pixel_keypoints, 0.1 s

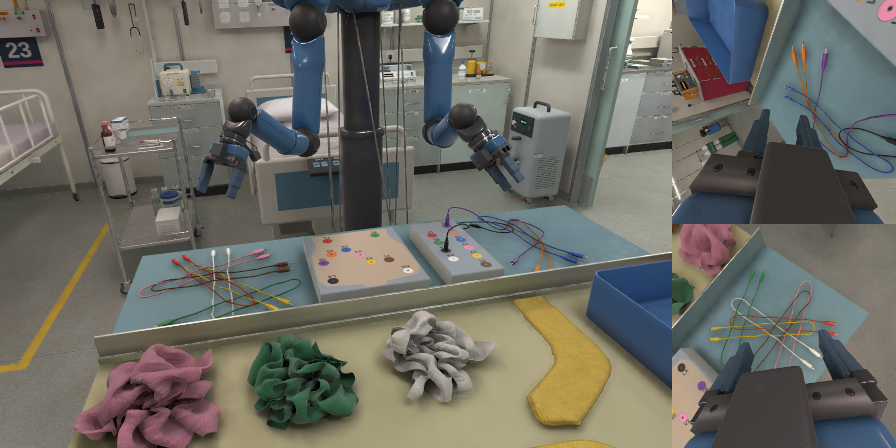R -311 -88 1173, -28 95 -13, -86 -19 47, 94. L 474 -114 1213, 56 82 -12, -37 39 84, 40. Base. Camera 630, -3 -91 -42

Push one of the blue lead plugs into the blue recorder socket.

R395385500 L654391498675449497689436494 B500500500
